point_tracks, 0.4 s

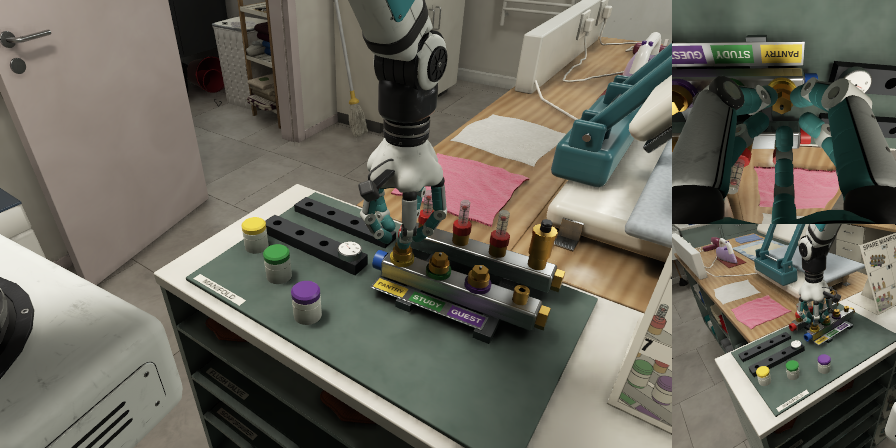R 97 9 737, 3 82 57, -5 -56 82, 31, tips 0 -24 147, 22 -7 146, 14 19 147, -13 19 147, -22 -7 147. Base. Camera 538, -3 -83 -56
0: (403.9, 156.5, 0.669)
1: (403.0, 239.4, 0.716)
2: (397.5, 219.7, 0.758)
3: (0.000, -0.024, 0.147)
4: (0.022, -0.007, 0.146)
5: (0.014, 0.019, 0.147)
6: (-0.013, 0.019, 0.147)
7: (-0.022, -0.007, 0.147)
base: (0.000, 0.000, 0.000)

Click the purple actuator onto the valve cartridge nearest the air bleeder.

0: (350.1, 161.4, 0.636)
1: (352.8, 253.2, 0.673)
2: (350.3, 222.4, 0.734)
3: (0.000, -0.035, 0.147)
4: (0.033, -0.011, 0.146)
5: (0.020, 0.028, 0.146)
6: (-0.021, 0.028, 0.147)
7: (-0.033, -0.011, 0.147)
